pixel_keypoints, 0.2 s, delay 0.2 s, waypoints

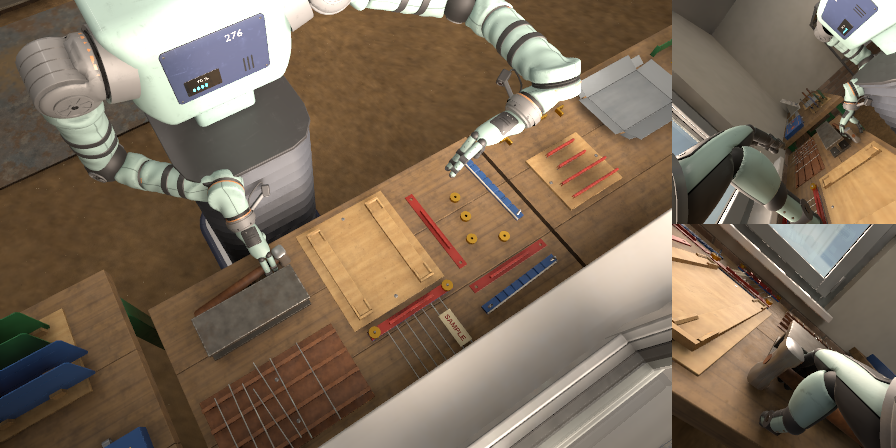R -157 85 1054, 15 49 86, 40 76 -51, 40, tips 13 13 105, 18 66 105, 4 65 105. L 240 -118 838, -37 60 71, 67 -36 65, 81, tips 13 11 103, 18 -86 105, 3 -90 105. Base. Camera 1001, 0 -43 -90

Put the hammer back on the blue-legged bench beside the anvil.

R417516502429535503438570499t499499500i501500500m500499500 L667331500639395500613416499t500500500i500496499m500500500 B500500500
